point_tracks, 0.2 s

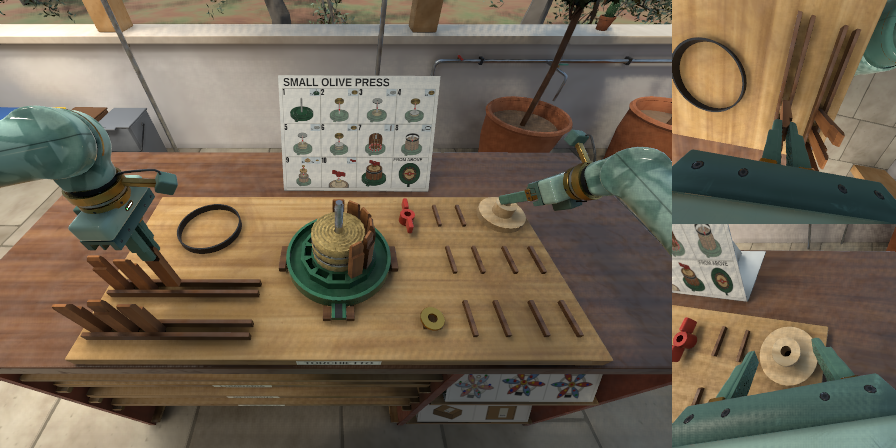R 421 -67 653, -25 7 97, 92 -29 26, 75. L -321 45 487, 0 67 74, 0 74 -67, 8. Base. Head 0 48. Camera 555, 0 -67 -74
0: (573.9, 182.8, 0.537)
1: (502.6, 199.1, 0.641)
2: (534.0, 188.3, 0.665)
10: (105.7, 197.8, 0.398)
11: (144.0, 256.1, 0.478)
12: (151.2, 243.1, 0.497)
base: (0.000, 0.000, 0.000)
head: (-0.001, 0.837)

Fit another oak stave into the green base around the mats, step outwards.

0: (573.9, 182.8, 0.538)
1: (502.6, 199.1, 0.641)
2: (534.0, 188.4, 0.666)
10: (132.5, 191.9, 0.389)
11: (168.0, 250.4, 0.472)
12: (172.6, 240.9, 0.485)
